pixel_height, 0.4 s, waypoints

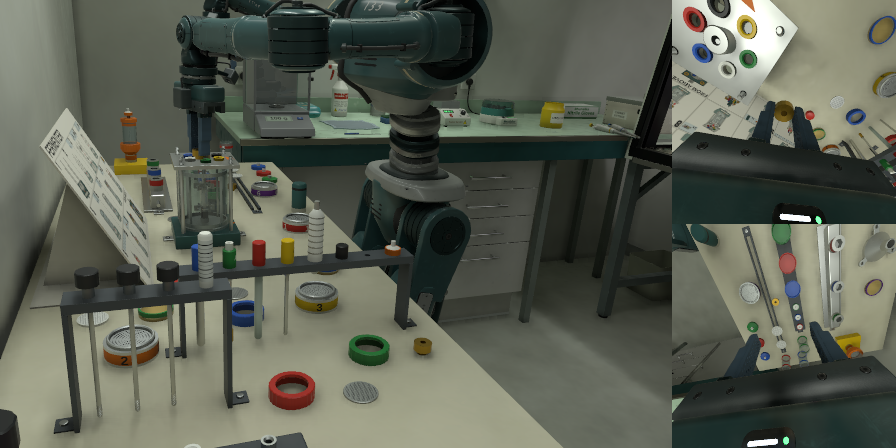R -309 120 1569, 1 100 0, -95 1 -31, 69. L -252 225 1094, -1 100 0, 68 1 -74, 25. Base. Camera 449, 2 32 95, 100 -5 0

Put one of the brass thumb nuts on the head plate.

R216072329 L220112270500516500475 B500500500
